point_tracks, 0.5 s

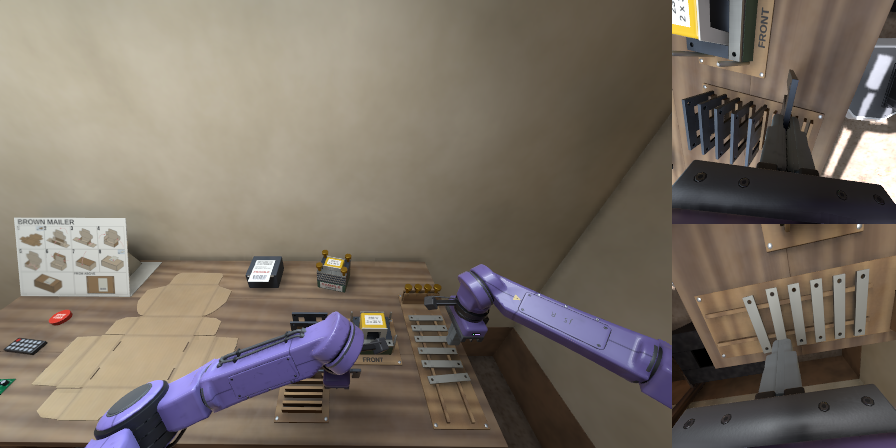R 312 307 611, 0 83 56, 1 -56 83, 0. L 2 342 540, 1 69 72, -1 72 -69, 6. Base. Camera 1565, 0 -83 -56
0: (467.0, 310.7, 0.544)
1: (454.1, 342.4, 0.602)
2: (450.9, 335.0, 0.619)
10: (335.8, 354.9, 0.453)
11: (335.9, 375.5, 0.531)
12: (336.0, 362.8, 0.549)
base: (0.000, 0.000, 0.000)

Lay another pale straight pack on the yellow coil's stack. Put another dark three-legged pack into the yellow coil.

0: (481.3, 342.0, 0.534)
1: (470.0, 376.5, 0.582)
2: (460.5, 358.0, 0.620)
10: (368.8, 392.6, 0.418)
11: (362.3, 383.3, 0.524)
12: (361.9, 373.0, 0.532)
